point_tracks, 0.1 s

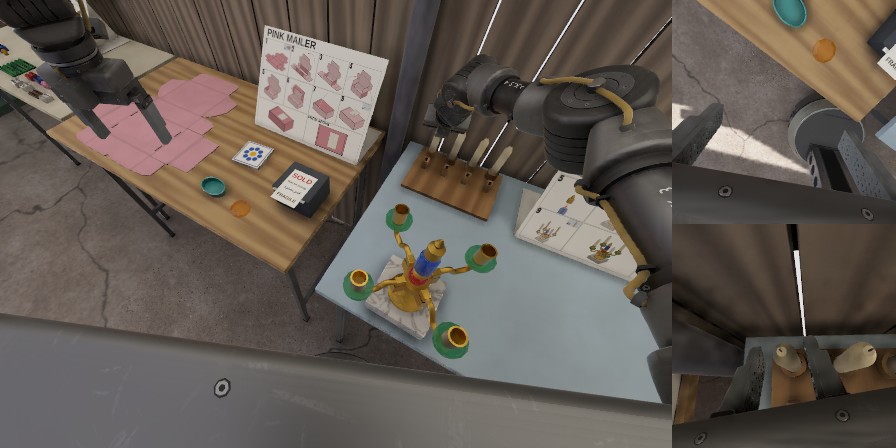R 309 -283 798, 21 -9 97, 94 28 -18, 38. L -366 -163 487, 0 54 84, 99 10 -7, 110. Base. Camera 635, 0 -54 -84
0: (447.5, 115.3, 0.682)
1: (429.9, 125.1, 0.804)
2: (449.6, 129.3, 0.793)
10: (78.6, 62.9, 0.387)
11: (165.9, 135.2, 0.483)
12: (97.8, 129.3, 0.492)
base: (0.000, 0.000, 0.000)

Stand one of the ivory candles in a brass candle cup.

0: (443.1, 126.2, 0.709)
1: (426.7, 134.0, 0.831)
2: (445.8, 138.1, 0.820)
10: (78.3, 62.9, 0.386)
11: (165.7, 135.2, 0.483)
12: (97.7, 129.4, 0.491)
